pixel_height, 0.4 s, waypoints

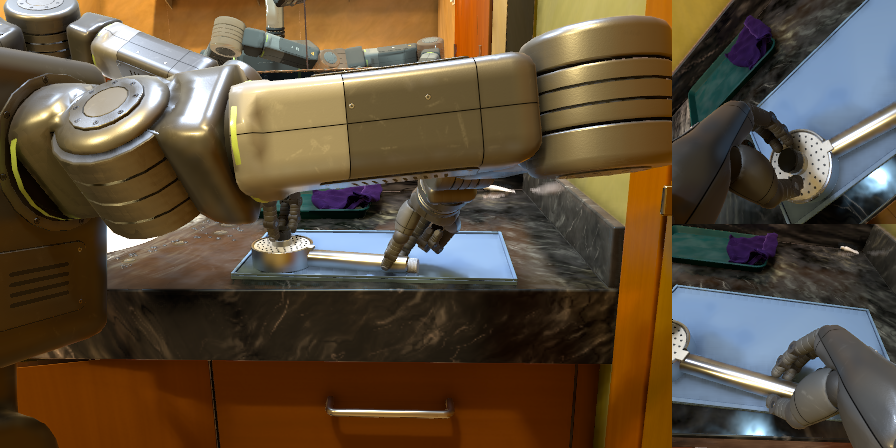R 71 293 849, -46 87 18, 36 0 93, 19, tips 16 27 124, 24 60 125, 7 62 125, -10 43 56, -22 42 51. L -91 259 900, -1 100 -4, -30 -4 -95, 35, tips 15 -22 124, 23 -72 126, 6 -72 126, -10 -41 66, -21 -40 59. Base. Camera 322, -1 27 96, 100 4 0

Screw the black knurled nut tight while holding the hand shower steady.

R392256029500500500486t502516496i499497499m499489495r500500500l500500500 L280227062504409501501t500500500m500500500r500500499l500500500 B500500500
